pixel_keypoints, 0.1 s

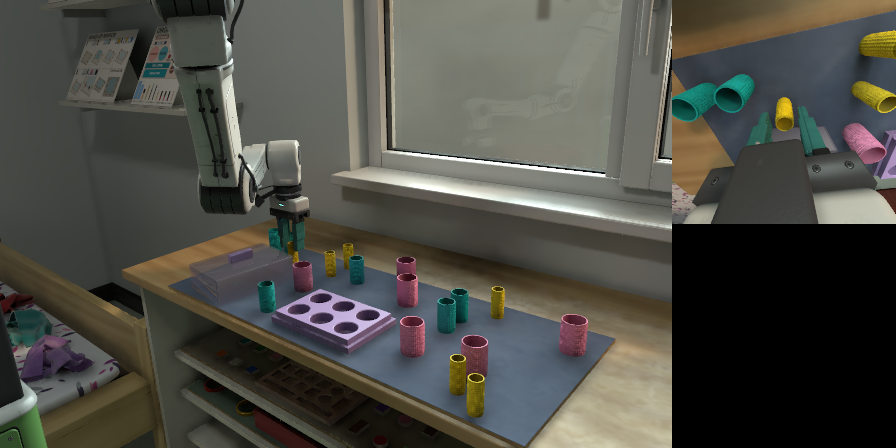R -110 49 1433, 5 95 30, 74 17 -65, 39. Base. Camera 549, -5 -95 -31

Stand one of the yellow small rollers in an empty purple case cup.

R452462501450528498462533504 B500500500
